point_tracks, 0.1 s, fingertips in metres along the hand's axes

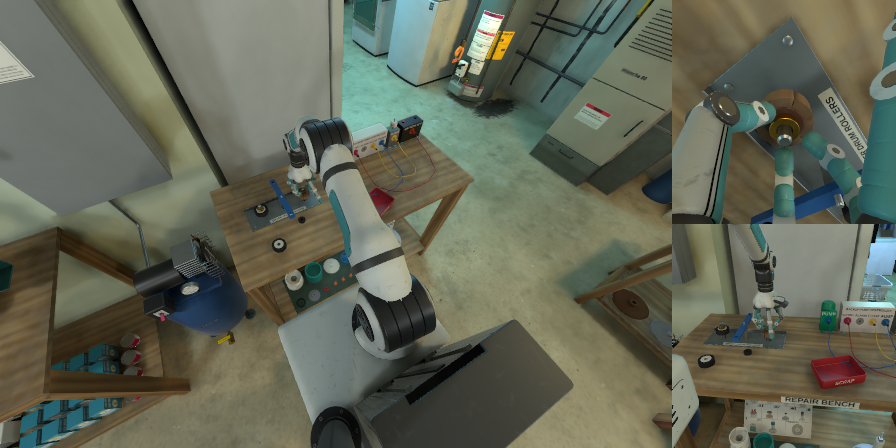R -147 -156 1102, 0 55 83, -88 40 -26, 35, tips 0 -26 147, 110 -35 132, 15 21 147, -15 21 147, -109 -35 133. Camera 1746, 0 -55 -83
0: (298.6, 167.9, 1.002)
1: (307.5, 185.7, 1.109)
2: (296.2, 190.2, 1.095)
3 thumb: (0.000, -0.026, 0.147)
4 index: (0.110, -0.035, 0.132)
5 middle: (0.015, 0.021, 0.147)
6 ring: (-0.015, 0.021, 0.147)
7 little: (-0.109, -0.035, 0.133)

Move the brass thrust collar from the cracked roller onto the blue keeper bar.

0: (298.6, 169.5, 1.009)
1: (307.1, 187.1, 1.115)
2: (296.6, 191.2, 1.102)
3 thumb: (0.000, -0.023, 0.147)
4 index: (0.113, -0.037, 0.129)
5 middle: (0.013, 0.018, 0.147)
6 ring: (-0.013, 0.018, 0.147)
7 little: (-0.113, -0.036, 0.129)
